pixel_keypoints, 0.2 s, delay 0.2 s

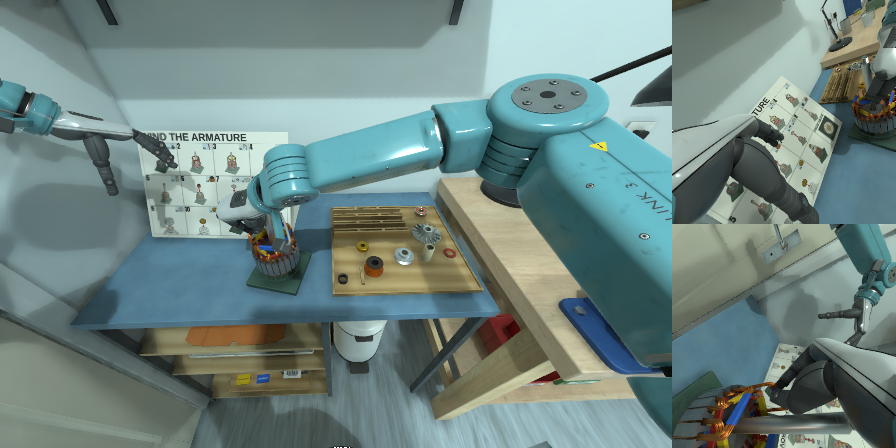R -182 10 475, -8 40 91, -99 -17 -2, 0, tips 15 38 124, 16 53 126, 7 45 63. L -403 -102 469, 15 75 65, -57 60 -56, 96, tips 15 12 123, 21 -106 124, 4 -106 125. Base. Head -12 42. Camera 1305, 0 -74 -67

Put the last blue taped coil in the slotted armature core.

R399481544423519534410516534t501507498i501492498m500500500 L260335502 B500500500
